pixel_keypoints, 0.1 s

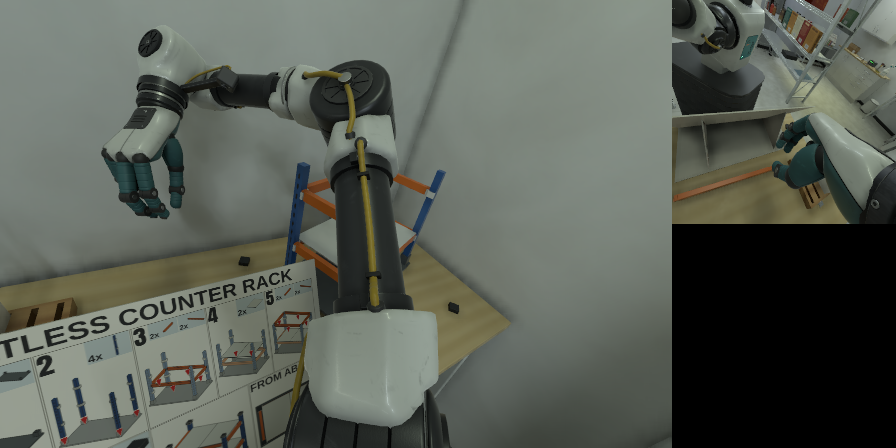R -256 -29 409, 1 89 45, -18 44 -88, 20, tips 15 31 124, 23 65 125, 6 66 125, -10 40 65, -21 39 59. Base. Head -76 29. Camera 555, 19 -83 -52

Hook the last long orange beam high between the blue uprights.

R313398567343501556330516579t500502499i500497499m500498499r500500499l501500499 B500500500
